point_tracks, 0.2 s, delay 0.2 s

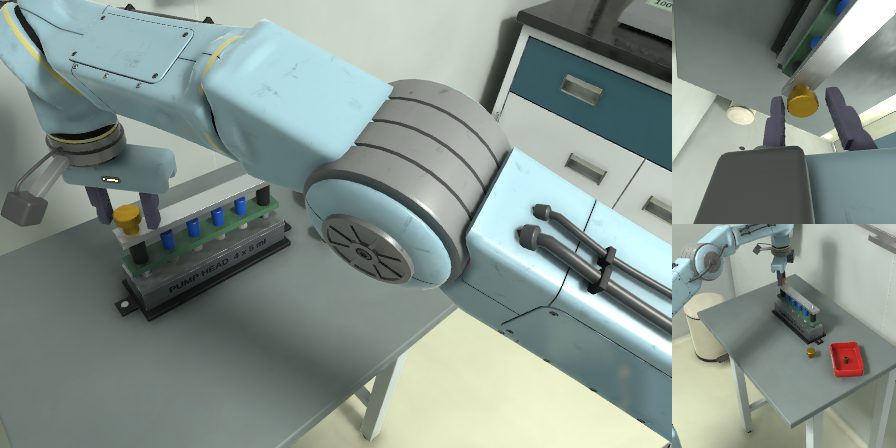R -255 -13 529, -10 71 70, 99 11 4, 41. Camera 527, 8 -72 -69
0: (80.4, 120.0, 0.445)
1: (82.0, 208.6, 0.528)
2: (137.0, 214.7, 0.530)

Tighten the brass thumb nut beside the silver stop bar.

0: (79.1, 127.4, 0.436)
1: (83.1, 233.1, 0.502)
2: (136.6, 208.1, 0.537)
